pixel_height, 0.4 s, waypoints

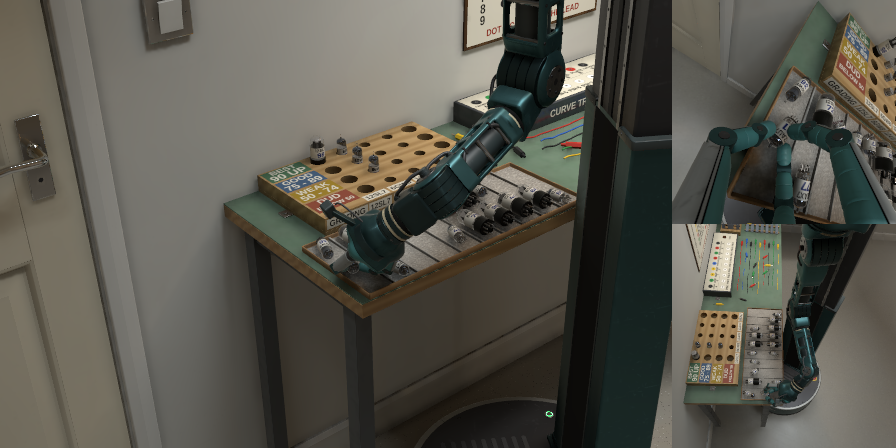R -6 825 1326, -33 71 62, 79 -15 59, 19, tips 0 -20 152, 12 7 149, -17 10 152. Base. Camera 859, -2 49 87, 100 4 0

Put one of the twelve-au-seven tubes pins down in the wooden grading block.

R350208110481532505499t500502499i503502501m503498499 B500500500
